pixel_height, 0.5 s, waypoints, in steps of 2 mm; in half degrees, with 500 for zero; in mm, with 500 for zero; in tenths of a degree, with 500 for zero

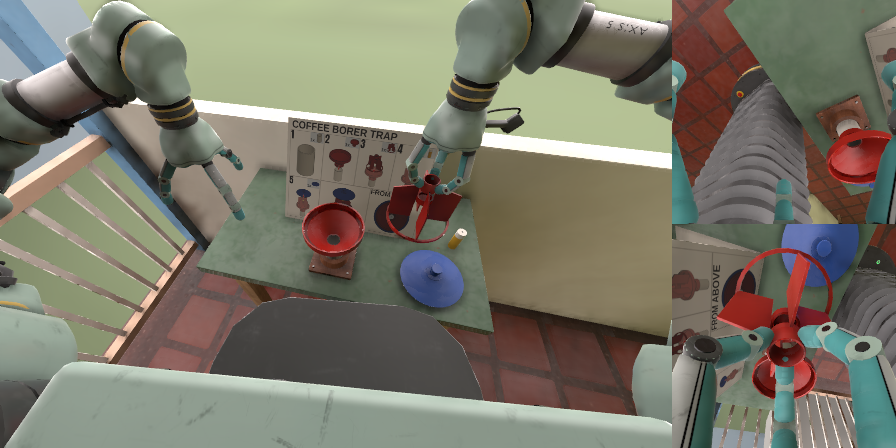R 187 306 341, -1 100 0, -46 -1 -89, 25, tips 0 -18 145, 18 12 146, -18 11 146. L -246 337 339, -1 100 -5, 25 5 97, 142, tips 0 90 142, 78 -45 142, -78 -45 142. Base. Camera 1395, 0 79 61, 100 0 0

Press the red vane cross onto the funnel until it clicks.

R346175553500500501507t500534476i458474459m542475459 L215191529t500500500i501500500m500500500 B500500500
